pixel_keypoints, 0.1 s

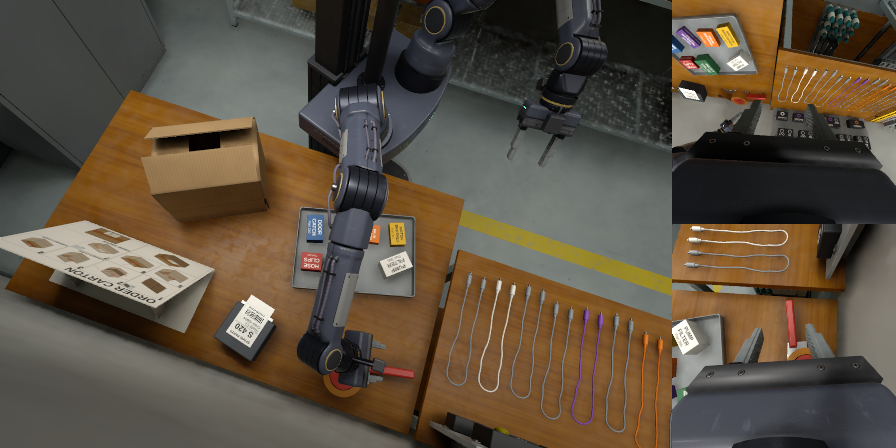R 99 325 906, 59 35 73, -16 93 -33, 60. L 444 -155 896, -18 79 59, 97 23 -2, 64. Base. Camera 1937, 6 -33 -94

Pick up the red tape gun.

R519706557546687551543739552 L715325500 B500500500
